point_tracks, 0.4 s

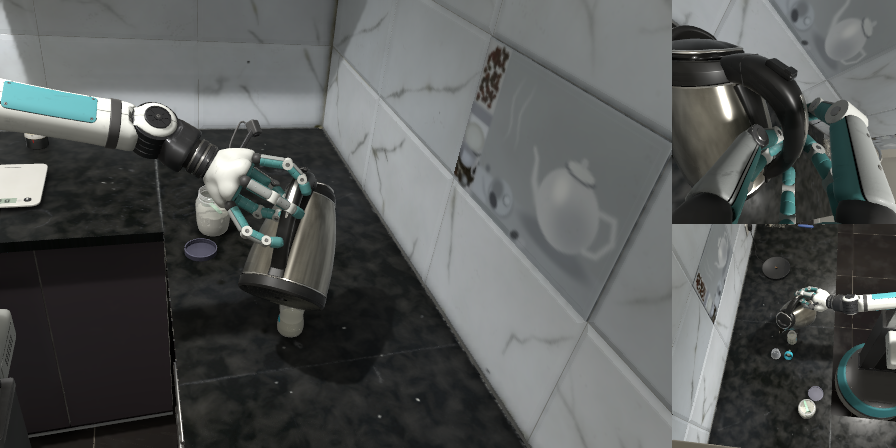R -78 -24 948, 84 49 23, -9 54 -84, 47, tips 0 -5 145, 40 -11 147, 16 22 153, -30 54 147, -9 2 145. Camera 854, 12 -83 -55
0: (225.4, 172.2, 0.921)
1: (291.7, 198.6, 0.976)
2: (285.6, 219.3, 0.920)
3: (0.000, -0.005, 0.145)
4: (0.040, -0.011, 0.147)
5: (0.016, 0.022, 0.153)
6: (-0.030, 0.054, 0.147)
7: (-0.009, 0.002, 0.145)

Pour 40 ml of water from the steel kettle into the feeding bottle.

0: (210.5, 208.4, 0.889)
1: (277.3, 241.6, 0.935)
2: (271.6, 256.9, 0.888)
3: (0.000, 0.011, 0.134)
4: (0.029, -0.015, 0.145)
5: (0.014, 0.019, 0.152)
6: (-0.032, 0.040, 0.147)
7: (0.000, -0.001, 0.141)
